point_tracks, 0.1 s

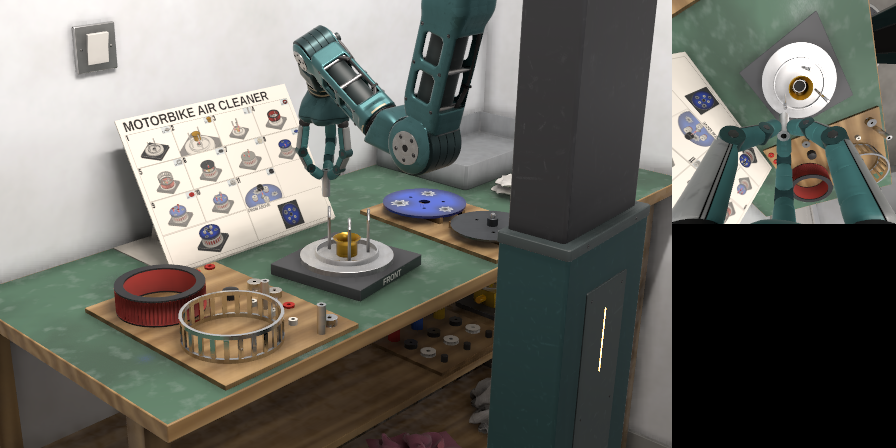R -17 -97 1809, 1 93 36, -18 35 -92, 9, tips 0 -13 152, 11 6 152, -12 7 152. Base. Camera 1541, 0 -93 -36
0: (324.7, 104.2, 1.766)
1: (326.9, 166.7, 1.823)
2: (323.8, 171.6, 1.796)
3: (0.000, -0.013, 0.152)
4: (0.011, 0.006, 0.152)
5: (-0.012, 0.007, 0.152)
base: (0.000, 0.000, 0.000)

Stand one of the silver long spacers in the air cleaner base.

0: (325.3, 104.8, 1.767)
1: (327.0, 168.0, 1.819)
2: (324.9, 171.4, 1.800)
3: (0.000, -0.004, 0.148)
4: (0.001, -0.001, 0.147)
5: (-0.002, 0.000, 0.146)
